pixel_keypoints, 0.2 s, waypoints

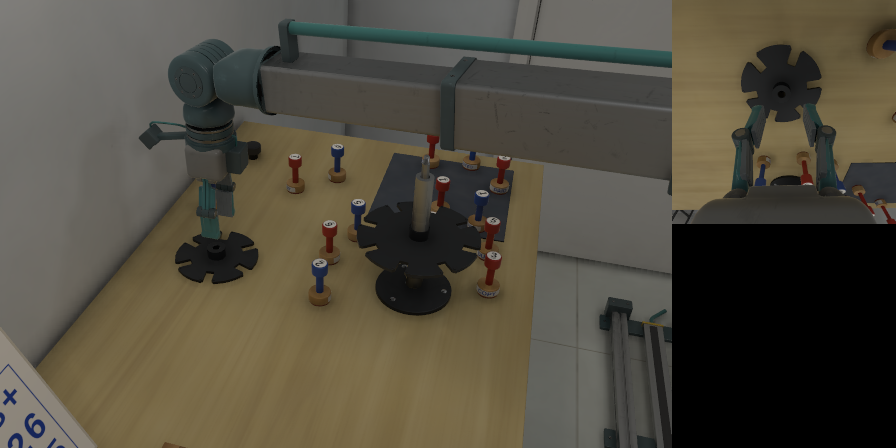R -173 -9 1028, -2 81 59, 25 -56 79, 46. Base. Camera 664, 1 -81 -58

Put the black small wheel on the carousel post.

R371385501369510501387473501
